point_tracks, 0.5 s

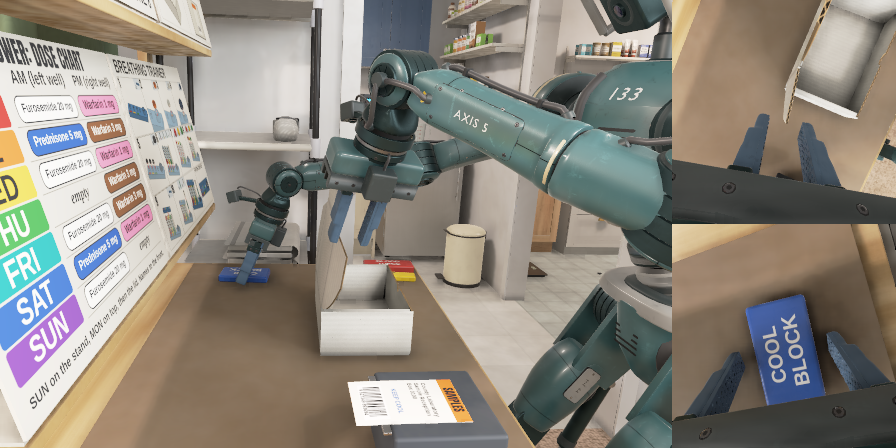R -186 97 1072, -40 89 22, 1 -24 97, 84. L 18 12 669, -27 81 52, 95 12 30, 31. Base. Camera 387, 3 -97 -24
0: (266.8, 217.9, 1.046)
1: (241.0, 277.8, 1.022)
2: (249.7, 261.6, 1.123)
10: (377.5, 150.5, 0.606)
11: (367.0, 234.2, 0.677)
12: (330.3, 229.7, 0.661)
base: (0.000, 0.000, 0.000)

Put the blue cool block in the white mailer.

0: (266.8, 218.0, 1.046)
1: (242.6, 274.7, 1.040)
2: (248.1, 264.4, 1.105)
10: (377.6, 150.5, 0.607)
11: (367.0, 234.2, 0.677)
12: (330.4, 229.7, 0.662)
